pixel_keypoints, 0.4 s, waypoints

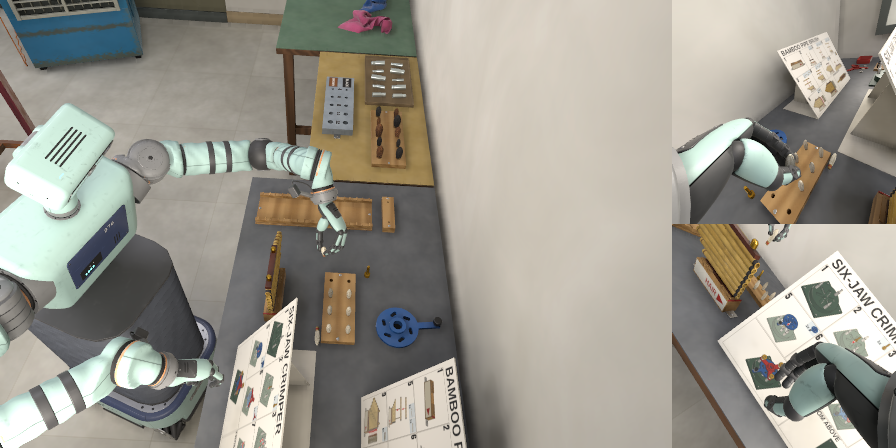R -275 326 928, -4 62 78, 98 -11 14, 21, tips 13 22 104, 18 56 105, 3 56 105. L -28 61 1068, -34 85 39, -85 -46 26, 6, tips 13 -29 104, 17 -47 105, 4 -48 105. Base. Camera 1063, 5 -62 -78

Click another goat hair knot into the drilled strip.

R355699499355735499379730500t500500500 L471469417458529446466534449t500489496i500506498m500505498 B500500500
